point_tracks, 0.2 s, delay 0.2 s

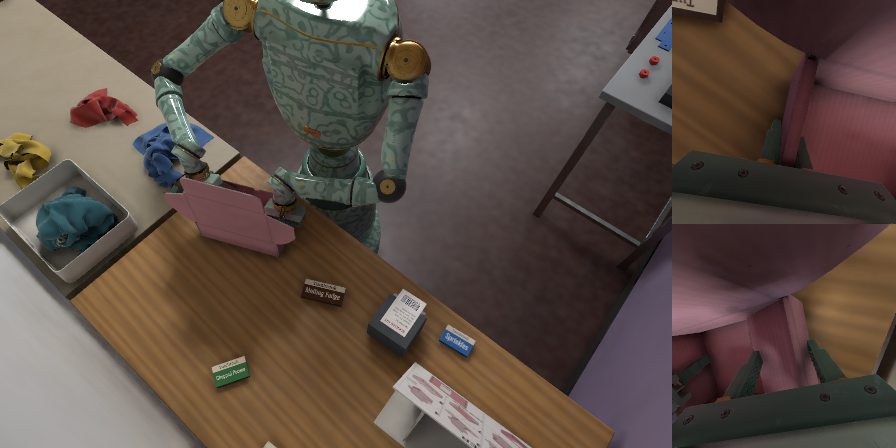R -373 -45 1492, 17 75 64, -92 -11 37, 63. L -153 34 1501, -4 70 71, -95 -24 18, 10. Base. Camera 1334, 0 -50 -86
0: (198.9, 176.3, 1.415)
1: (224.1, 209.5, 1.477)
2: (201.5, 206.8, 1.508)
10: (283.9, 205.7, 1.416)
11: (280.5, 232.8, 1.504)
12: (289.7, 235.3, 1.498)
base: (0.000, 0.000, 0.000)

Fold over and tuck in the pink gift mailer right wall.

0: (207.4, 183.6, 1.435)
1: (222.2, 215.6, 1.513)
2: (203.9, 211.0, 1.525)
10: (283.1, 206.6, 1.424)
11: (281.4, 234.6, 1.510)
12: (289.6, 236.7, 1.504)
